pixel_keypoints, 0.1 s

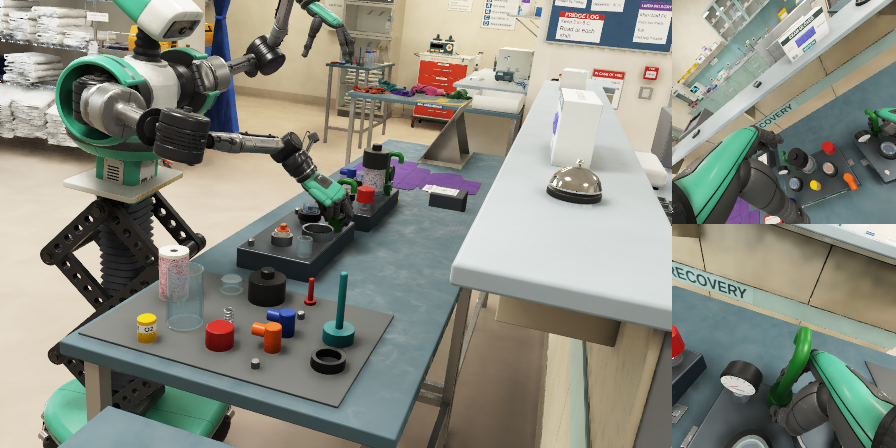R -2 -13 1567, 9 79 61, 89 21 -40, 28, tips 15 25 124, 23 68 125, 7 68 125, -10 43 56, -22 41 51. L -26 -454 1700, -8 94 33, -97 -14 18, 96, tips 15 12 123, 21 -106 124, 4 -106 125, -13 -107 122, -28 -104 102. Base. Camera 575, 8 -94 -33

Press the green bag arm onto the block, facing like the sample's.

R494437503492494501504499505t504537485i497479493m499481492r500499500l501500501 L493177500 B500500500
